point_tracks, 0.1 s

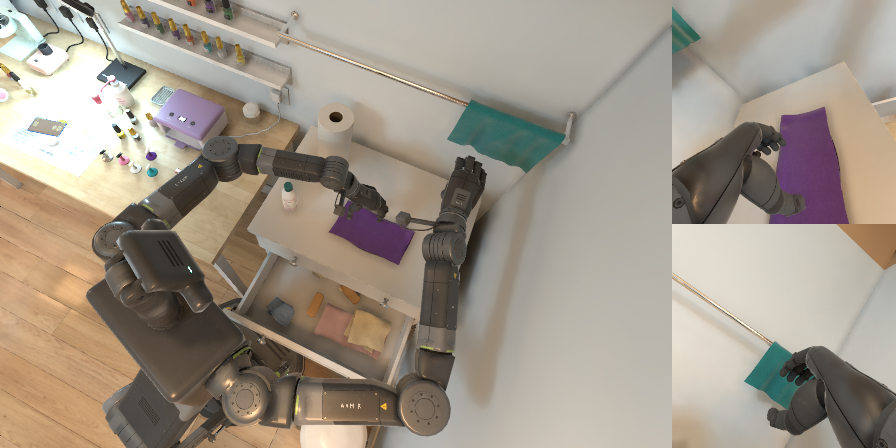R 290 -120 868, 24 -41 88, 29 -83 -47, 48, tips 15 15 124, 21 79 125, 4 78 125, -12 79 121, -28 81 109. L 90 -21 1106, -5 49 87, -100 -6 -3, 75, tips 15 -2 124, 21 -92 125, 4 -92 125, -13 -93 122, -27 -91 109. Base. Camera 1397, 5 -41 -91
0: (456.6, 189.9, 0.762)
1: (447.7, 186.2, 0.884)
2: (460.2, 161.1, 0.852)
3: (0.015, 0.015, 0.124)
4: (0.021, 0.079, 0.125)
5: (0.004, 0.078, 0.125)
6: (-0.012, 0.079, 0.121)
7: (-0.028, 0.081, 0.109)
10: (368.9, 194.8, 1.002)
11: (348.5, 215.5, 1.105)
12: (379.0, 217.2, 1.108)
13: (0.015, -0.002, 0.124)
14: (0.021, -0.092, 0.125)
15: (0.004, -0.092, 0.125)
16: (-0.013, -0.093, 0.122)
17: (-0.027, -0.091, 0.109)
base: (0.000, 0.000, 0.000)

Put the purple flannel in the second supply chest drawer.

0: (459.9, 177.4, 0.749)
1: (454.4, 170.2, 0.866)
2: (467.6, 144.8, 0.827)
4: (0.021, 0.078, 0.125)
5: (0.004, 0.079, 0.125)
10: (372.5, 197.7, 1.008)
11: (350.7, 215.3, 1.115)
12: (382.0, 221.8, 1.111)
13: (0.015, 0.001, 0.124)
14: (0.021, -0.094, 0.125)
15: (0.004, -0.094, 0.125)
16: (-0.013, -0.095, 0.122)
17: (-0.028, -0.095, 0.107)
